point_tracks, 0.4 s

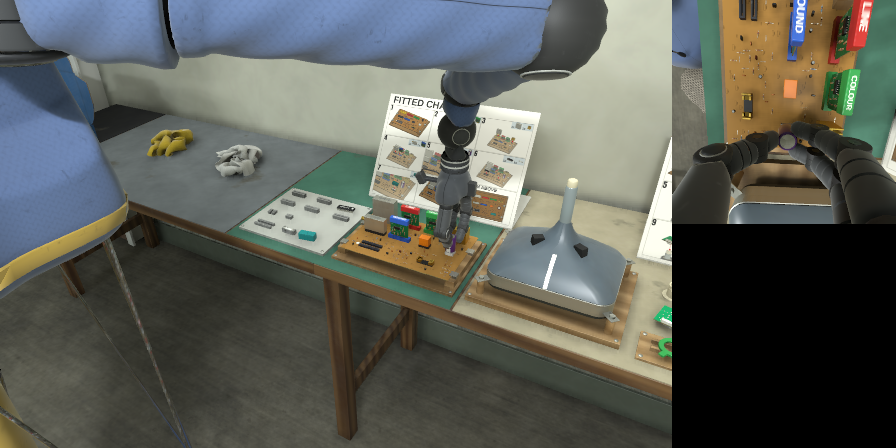R 263 30 1207, 7 84 54, 53 -49 69, 12, tips 0 -17 174, 15 18 177, -15 17 177. Base. Camera 1520, -6 -85 -53
0: (452.1, 190.6, 1.142)
1: (446.7, 239.6, 1.196)
2: (452.0, 232.6, 1.218)
3: (0.000, -0.017, 0.174)
4: (0.015, 0.018, 0.177)
5: (-0.015, 0.017, 0.177)
base: (0.000, 0.000, 0.000)

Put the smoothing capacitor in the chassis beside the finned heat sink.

0: (451.3, 197.4, 1.150)
1: (447.0, 244.4, 1.208)
2: (450.3, 240.0, 1.222)
3: (0.000, 0.003, 0.164)
4: (0.015, -0.001, 0.170)
5: (-0.015, -0.001, 0.169)
